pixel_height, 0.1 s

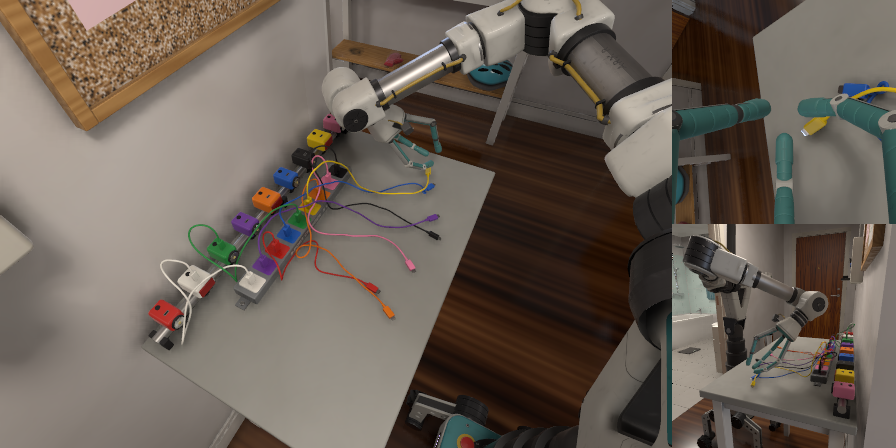R 207 612 690, 72 68 12, -68 73 -11, 27, tips 0 -19 200, 17 10 200, -17 10 200. Base. Camera 681, -3 79 62, 100 4 0

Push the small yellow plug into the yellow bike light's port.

R430155066497492502499t500500500i500500500m500500500 B500500500
